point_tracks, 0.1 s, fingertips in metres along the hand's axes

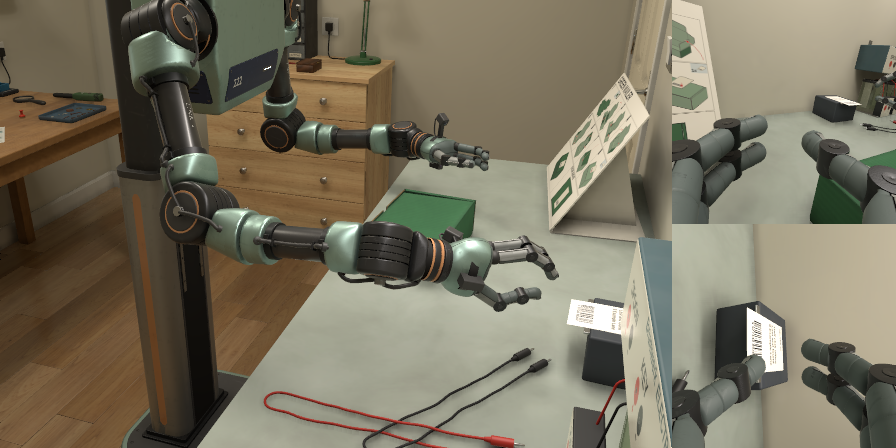R 288 80 969, 95 19 24, 29 -82 -50, 26, tips 0 -23 146, 12 21 146, -12 21 147. L 298 -132 1450, 58 31 -75, -81 16 -56, 26, tips 0 22 146, 12 -20 147, -12 -21 147. Base. Camera 601, 0 -91 -41
0: (460.6, 264.9, 0.940)
1: (529.8, 291.9, 0.981)
2: (544.0, 266.6, 0.958)
3 thumb: (0.000, -0.023, 0.146)
4 index: (0.012, 0.021, 0.146)
5 middle: (-0.012, 0.021, 0.147)
10: (435.8, 148.8, 1.541)
11: (467.2, 162.5, 1.437)
12: (482.1, 160.3, 1.463)
13 thumb: (0.000, 0.022, 0.146)
14 index: (0.012, -0.020, 0.147)
15 middle: (-0.012, -0.021, 0.147)
base: (0.000, 0.000, 0.000)

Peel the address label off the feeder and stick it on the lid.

0: (472.1, 283.8, 0.955)
1: (540.4, 308.5, 0.995)
2: (553.4, 286.0, 0.974)
3 thumb: (0.000, -0.020, 0.145)
4 index: (0.012, 0.019, 0.146)
5 middle: (-0.012, 0.019, 0.147)
10: (435.9, 148.8, 1.541)
11: (467.3, 162.5, 1.438)
12: (482.1, 160.3, 1.463)
13 thumb: (0.000, 0.021, 0.146)
14 index: (0.012, -0.020, 0.146)
15 middle: (-0.012, -0.020, 0.147)
